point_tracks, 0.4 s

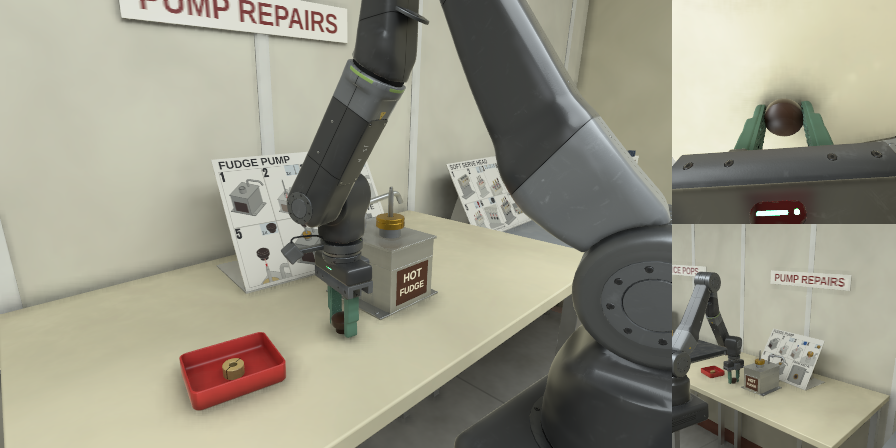R 12 170 695, 2 96 28, -51 -23 83, 38. Base. Camera 373, -1 -96 -28
0: (341.0, 256.4, 0.662)
1: (351.3, 329.5, 0.671)
2: (333.6, 314.8, 0.719)
base: (0.000, 0.000, 0.000)

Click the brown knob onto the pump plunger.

0: (343.0, 209.8, 0.647)
1: (353.3, 283.6, 0.662)
2: (335.2, 274.6, 0.698)
